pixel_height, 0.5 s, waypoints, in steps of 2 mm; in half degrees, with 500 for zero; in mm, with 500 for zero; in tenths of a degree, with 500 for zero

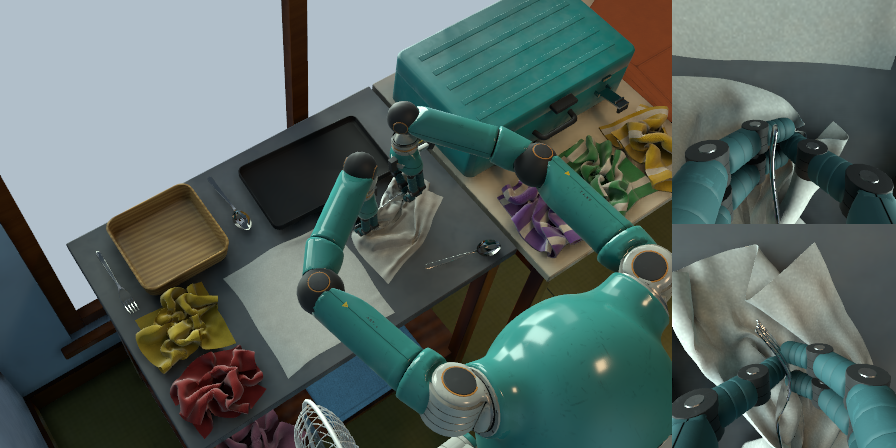R 206 1636 1097, 12 98 -16, 59 -21 -78, 0, tips 0 -7 145, 12 5 146, -12 8 146. L 96 1667 1020, 5 100 1, -59 3 81, 0, tips 0 6 146, 12 -1 146, -12 -3 148. Base. Camera 2466, 2 85 52, 100 -2 0

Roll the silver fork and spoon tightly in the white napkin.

R411189415500500500500t500523486i500479489m500482491 L359226399500500500501t500470480i500521487m500526485 B500500500
